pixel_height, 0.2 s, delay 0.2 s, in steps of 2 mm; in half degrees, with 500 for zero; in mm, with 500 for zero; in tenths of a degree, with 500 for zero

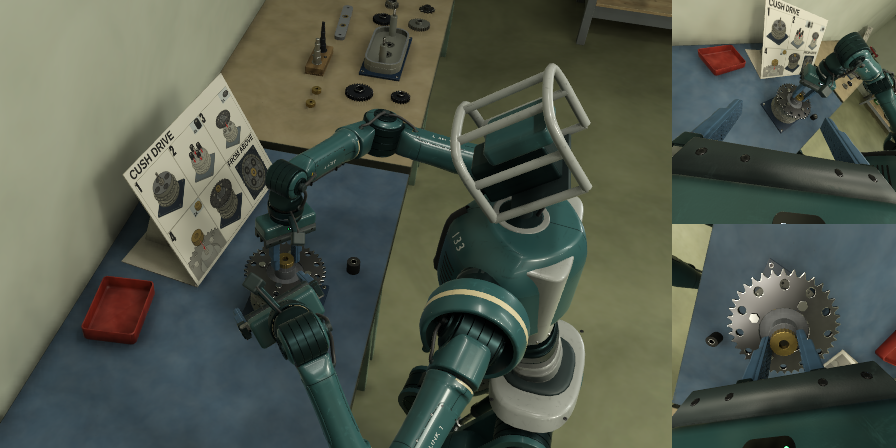R -44 1164 1163, 0 100 0, -85 0 -52, 35. L -56 997 907, -27 50 82, 84 -30 45, 110. Base. Camera 2168, 3 67 74, 100 -5 0

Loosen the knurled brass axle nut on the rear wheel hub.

R284258502501397501465 L270296586 B500500500
